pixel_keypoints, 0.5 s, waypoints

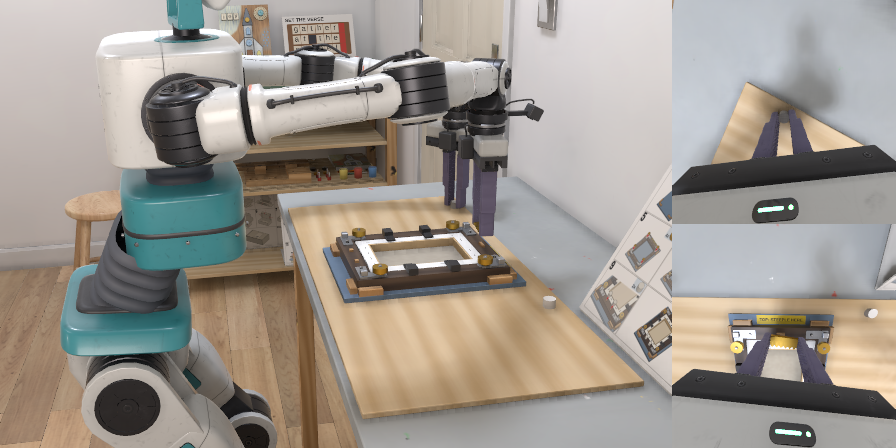R 260 -1 1432, 3 94 33, 3 33 -94, 49. L 259 -51 1757, 2 94 34, 73 21 -65, 19. Base. Camera 1350, -3 -94 -33

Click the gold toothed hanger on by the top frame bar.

R646411508639499504650515512 L619384500620465503613462497 B500500500
